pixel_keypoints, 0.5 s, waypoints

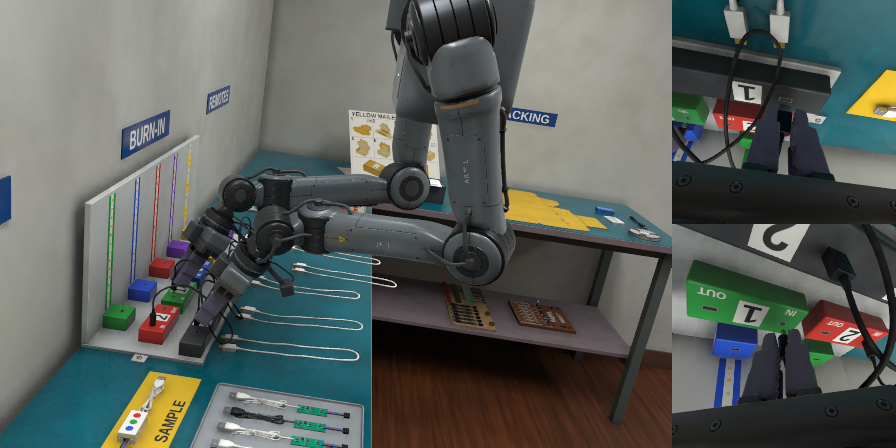R -315 111 1303, -55 84 -2, 52 32 -79, 10. L -238 164 1171, -63 74 26, -5 29 -96, 15. Base. Camera 605, 14 -94 -30

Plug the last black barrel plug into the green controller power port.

R377518505343589502346594508 L409575504369648510372641498 B500500500
